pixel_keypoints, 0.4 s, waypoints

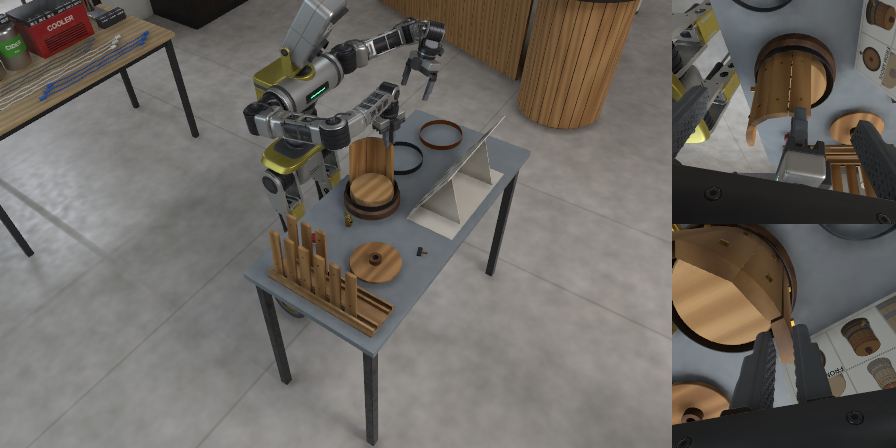R 191 -296 1984, 8 67 74, 81 -48 34, 15. L 279 -477 1962, -23 79 57, 54 59 -60, 110. Base. Camera 1499, -6 -68 -73

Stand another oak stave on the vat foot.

R546325471543370473552366470 L588250500589311500566286500 B500500500
